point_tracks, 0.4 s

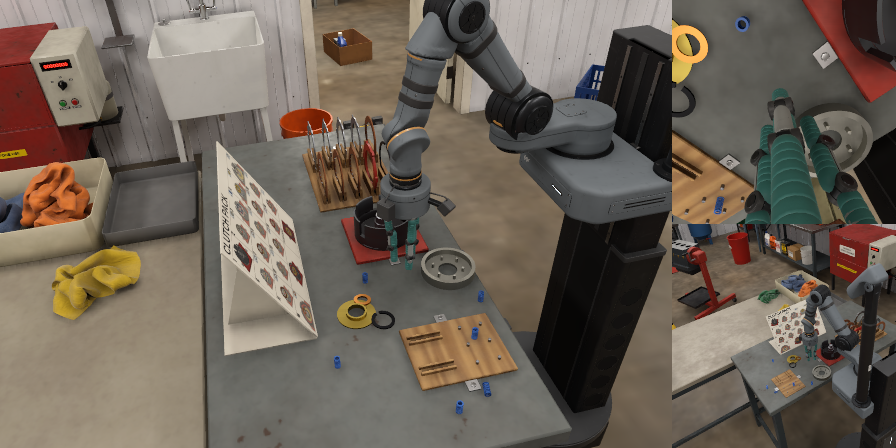R 152 73 1218, 7 80 60, -26 -57 78, 32. Base. Camera 1753, -6 -80 -60
0: (404.2, 212.3, 1.146)
1: (408.2, 263.4, 1.198)
2: (399.8, 249.0, 1.238)
base: (0.000, 0.000, 0.000)

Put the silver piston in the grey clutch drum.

0: (420.5, 202.3, 1.162)
1: (423.7, 253.2, 1.214)
2: (414.9, 239.2, 1.254)
